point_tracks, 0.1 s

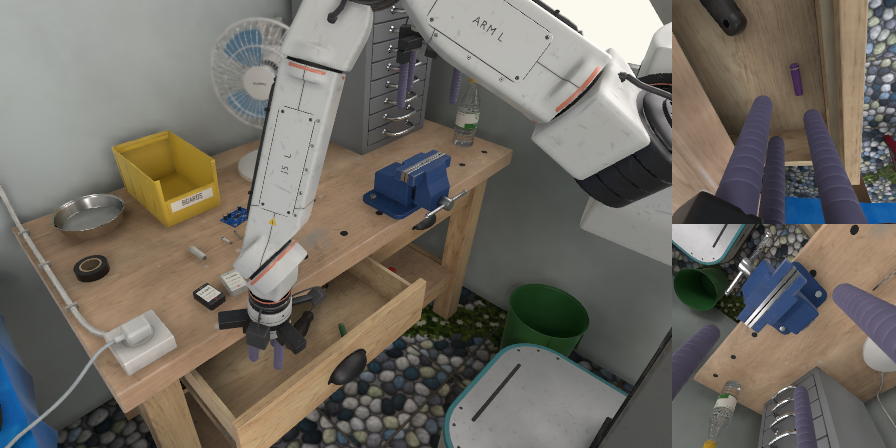R 179 -270 933, 0 81 58, -72 40 -56, 116. L -118 228 781, -11 74 67, 68 54 -49, 36. Camera 763, 1 -81 -58
0: (427.0, 34.2, 0.863)
1: (439.0, 87.3, 0.971)
2: (399.3, 102.7, 0.895)
10: (268.7, 311.3, 0.701)
11: (277.9, 363.6, 0.767)
12: (258.6, 341.7, 0.795)

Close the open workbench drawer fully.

0: (427.1, 34.4, 0.863)
1: (439.0, 87.4, 0.971)
2: (399.4, 102.8, 0.895)
10: (277.3, 317.1, 0.668)
11: (281.8, 366.4, 0.740)
12: (265.7, 347.8, 0.760)
